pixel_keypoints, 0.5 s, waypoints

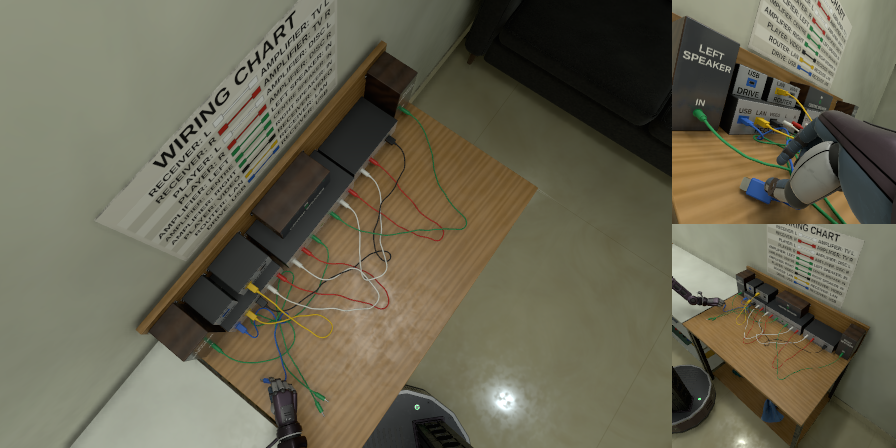R -176 435 1126, -44 -29 85, 10 -95 -28, 8, tips 12 25 104, 13 54 105, 5 36 63, -8 34 55, -18 33 50. Base. Camera 1240, 0 -24 -97

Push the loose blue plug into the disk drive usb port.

R449784525434743521435731520t500500500i500501500m500500500r500500500l500500500 B500500500
